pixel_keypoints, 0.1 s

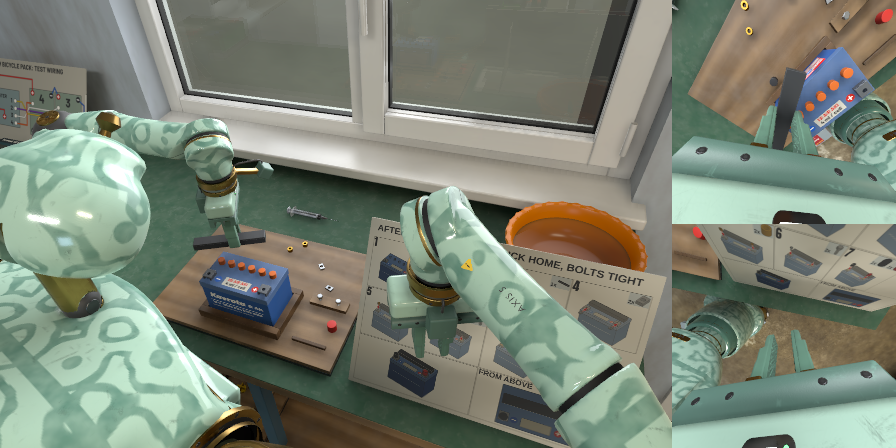R 127 162 629, 8 75 65, 100 -9 -2, 21. L -199 24 926, 7 75 66, 10 65 -75, 22. Base. Camera 772, -8 -75 -66

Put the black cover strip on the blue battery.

R599590500 L394465471406544482410532464 B500500500
